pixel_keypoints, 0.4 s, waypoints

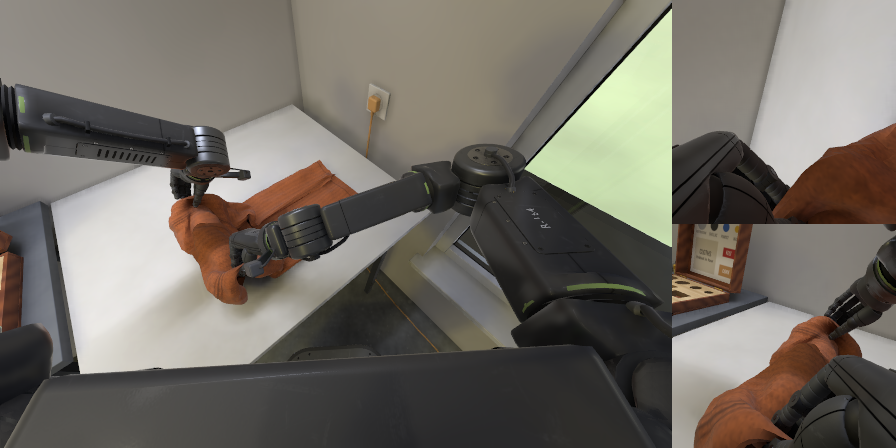R -194 88 449, -40 75 52, -73 -60 31, 1, tips 12 29 105, 18 43 106, 2 43 106, -11 39 103, -23 40 92. L -344 -59 548, -40 75 52, 56 65 -51, 1, tips 12 -29 105, 16 -43 106, 2 -41 106, -10 -39 102, -23 -40 92. Base. Head -3 56. Camera 1324, 0 -56 -83

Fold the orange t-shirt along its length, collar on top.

R430482523418554519413548515t503523491i499488495m501492496r500499500l500500500 L376386520370456518369451511t503478492i501512495m502506497r500500500l501500500
